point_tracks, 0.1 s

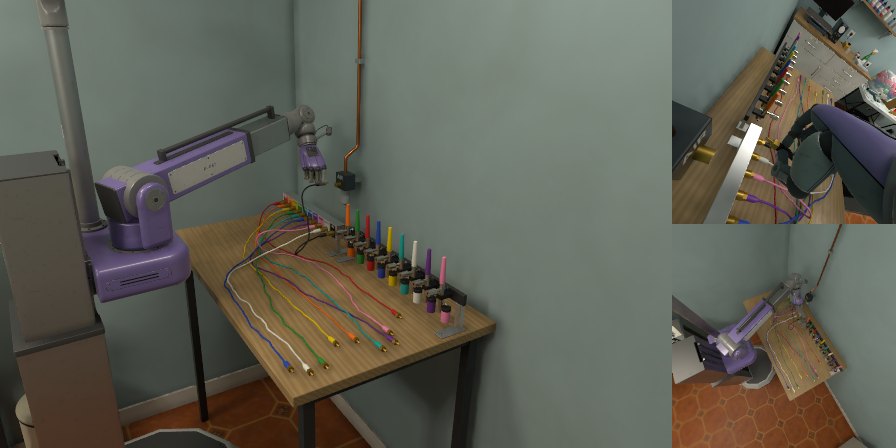R -55 -122 1734, 2 88 48, 33 45 -83, 0, tips 18 37 105, 19 56 104, 7 33 70, -8 28 65, -17 31 56. Base. Camera 742, 0 -93 -36
0: (316.6, 150.8, 1.676)
1: (317.1, 184.3, 1.742)
2: (319.0, 186.7, 1.726)
3: (0.018, 0.037, 0.105)
4: (0.019, 0.056, 0.104)
5: (0.007, 0.033, 0.070)
6: (-0.008, 0.028, 0.065)
7: (-0.017, 0.031, 0.056)
base: (0.000, 0.000, 0.000)

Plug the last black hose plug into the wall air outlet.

0: (321.4, 153.2, 1.724)
1: (320.3, 186.2, 1.787)
2: (322.5, 188.4, 1.771)
3: (0.021, 0.061, 0.085)
4: (0.025, 0.032, 0.081)
5: (0.007, 0.032, 0.070)
6: (-0.008, 0.028, 0.064)
7: (-0.017, 0.031, 0.058)
